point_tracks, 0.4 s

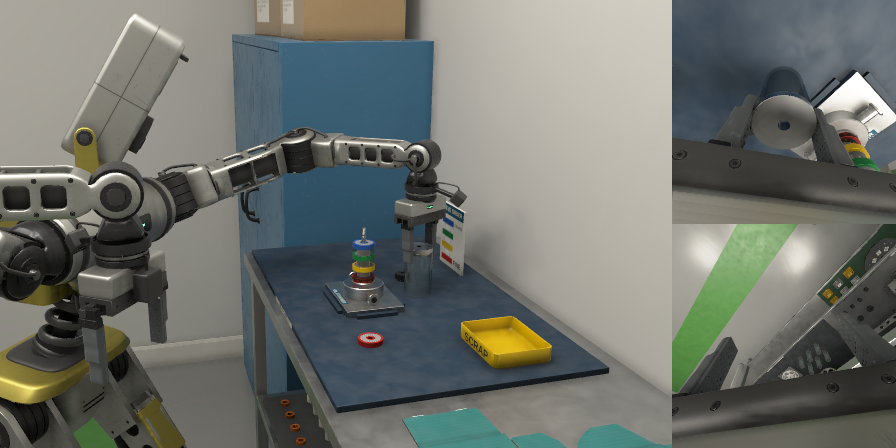R -258 161 906, 0 96 28, 36 -26 90, 110. L 174 63 1514, -1 96 27, -73 18 -66, 57. Base. Camera 1440, 0 -96 -28
0: (121.9, 260.6, 0.873)
1: (95.7, 374.1, 0.847)
2: (159.3, 330.8, 0.964)
10: (420.0, 197.5, 1.482)
11: (405.6, 257.0, 1.489)
12: (429.6, 249.3, 1.540)
base: (0.000, 0.000, 0.000)

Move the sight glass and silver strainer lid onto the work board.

0: (121.5, 260.6, 0.872)
1: (95.3, 374.2, 0.847)
2: (159.0, 330.8, 0.964)
10: (419.5, 199.6, 1.483)
11: (406.9, 258.5, 1.493)
12: (427.7, 251.8, 1.537)
